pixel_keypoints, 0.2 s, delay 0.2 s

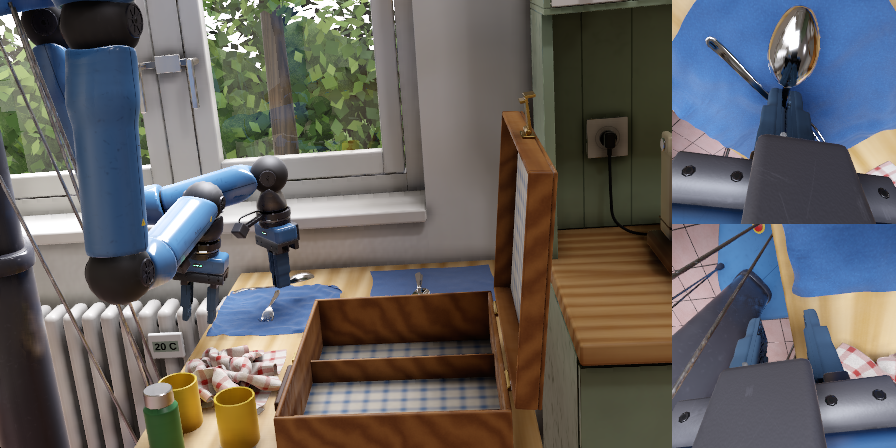R -260 171 1644, -8 95 30, 99 11 -7, 37. L -112 115 1772, 9 95 28, 55 19 -82, 6. Base. Camera 659, -10 -95 -28

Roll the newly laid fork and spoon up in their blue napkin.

R365544498349631498378635498 L434501502445585504438583499 B500500500
